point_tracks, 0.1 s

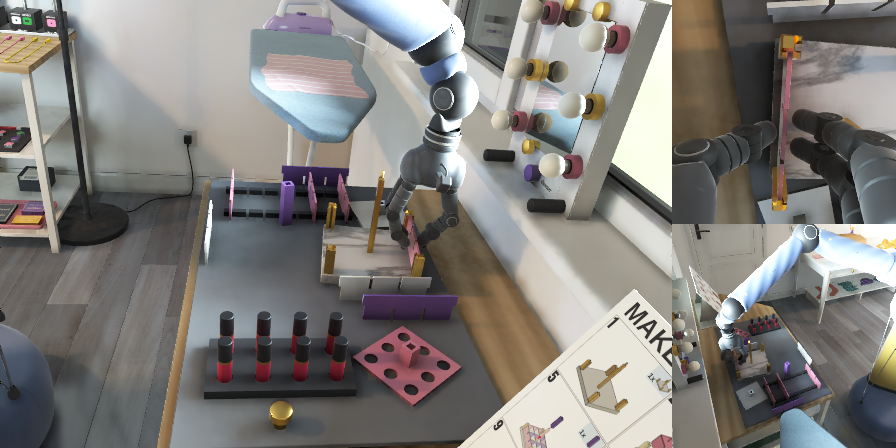R 143 20 1012, -17 85 49, -99 -15 -8, 13, tips 0 -19 176, 15 17 178, -15 17 178. Base. Camera 1337, 11 -86 -50
0: (429.8, 175.3, 0.953)
1: (422.0, 235.3, 1.013)
2: (404.3, 232.6, 1.011)
3: (0.000, -0.019, 0.176)
4: (0.015, 0.017, 0.178)
5: (-0.015, 0.017, 0.178)
base: (0.000, 0.000, 0.000)

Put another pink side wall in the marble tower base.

0: (429.8, 175.4, 0.953)
1: (422.2, 235.4, 1.014)
2: (404.0, 232.7, 1.011)
4: (0.015, 0.018, 0.178)
5: (-0.015, 0.018, 0.178)
